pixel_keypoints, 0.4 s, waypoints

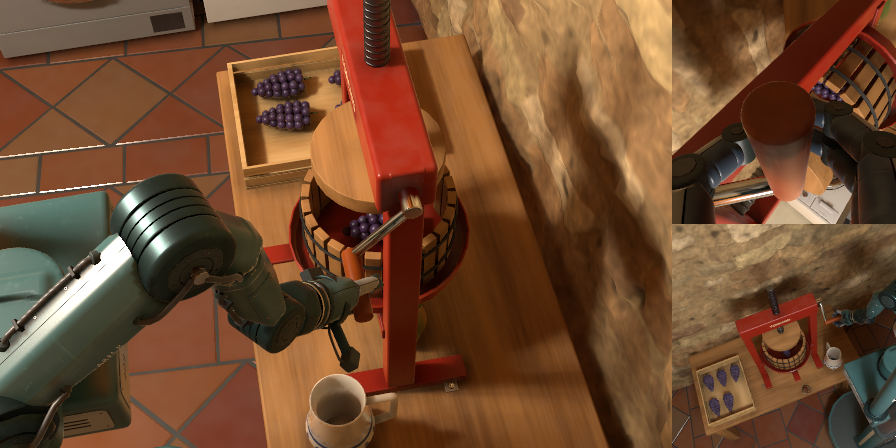R 38 90 1256, 51 -5 86, -75 48 47, 12, tips 0 -14 122, 10 13 123, -10 13 123. Camera 2137, -4 -56 -82

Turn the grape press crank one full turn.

R539626528595594522571617527t500491500i500510500m500509500
